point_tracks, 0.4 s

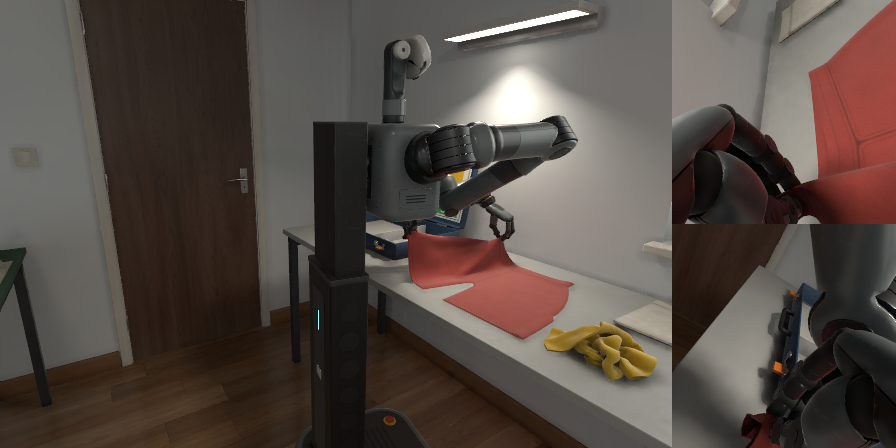R 266 25 1405, -17 93 34, -39 -38 84, 0, tips 17 44 121, 24 57 124, 6 57 124, -13 53 121. L 662 52 1569, 7 96 28, -80 -12 58, 1, tips 17 -41 121, 25 -59 124, 6 -59 124, -13 -54 121. Base. Camera 561, 0 -97 -26
0: (416.9, 198.2, 1.365)
1: (410.5, 230.9, 1.397)
2: (407.4, 228.7, 1.414)
3: (0.017, 0.044, 0.121)
4: (0.024, 0.057, 0.124)
5: (0.006, 0.057, 0.124)
6: (-0.013, 0.053, 0.121)
10: (501.2, 207.0, 1.535)
11: (496.8, 235.5, 1.575)
12: (502.3, 236.3, 1.563)
13: (0.017, -0.041, 0.121)
14: (0.025, -0.059, 0.124)
15: (0.006, -0.059, 0.124)
16: (-0.013, -0.054, 0.121)
base: (0.000, 0.000, 0.000)

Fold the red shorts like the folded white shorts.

0: (431.5, 191.5, 1.307)
1: (422.9, 225.2, 1.343)
2: (419.5, 222.8, 1.359)
3: (0.020, 0.067, 0.109)
4: (0.023, 0.040, 0.117)
5: (0.006, 0.048, 0.120)
6: (-0.013, 0.052, 0.121)
10: (508.5, 203.7, 1.501)
11: (504.4, 232.8, 1.543)
12: (509.8, 233.4, 1.531)
13: (0.021, -0.066, 0.109)
14: (0.024, -0.042, 0.117)
15: (0.006, -0.049, 0.120)
16: (-0.013, -0.053, 0.121)
